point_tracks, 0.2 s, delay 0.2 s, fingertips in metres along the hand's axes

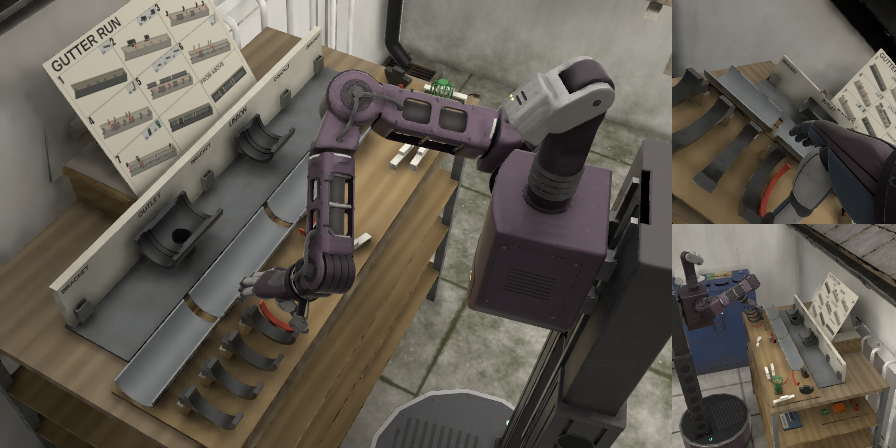R -108 154 1203, -4 65 76, -87 -40 29, 81, tips 13 -23 96, 18 102 97, 3 102 98, -11 102 95, -23 98 78. Base. Camera 1116, 2 -66 -75
0: (269.7, 271.6, 1.111)
1: (297.0, 326.5, 1.188)
2: (247.1, 300.9, 1.217)
3 thumb: (0.013, -0.023, 0.096)
4 index: (0.018, 0.102, 0.097)
5 middle: (0.003, 0.102, 0.098)
6 ring: (-0.011, 0.102, 0.095)
7 little: (-0.023, 0.098, 0.078)
base: (0.000, 0.000, 0.000)

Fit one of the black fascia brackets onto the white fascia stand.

0: (270.4, 278.5, 1.127)
1: (297.4, 332.3, 1.203)
2: (248.0, 306.8, 1.232)
4 index: (0.018, 0.101, 0.097)
5 middle: (0.004, 0.102, 0.098)
6 ring: (-0.011, 0.103, 0.095)
7 little: (-0.023, 0.099, 0.077)
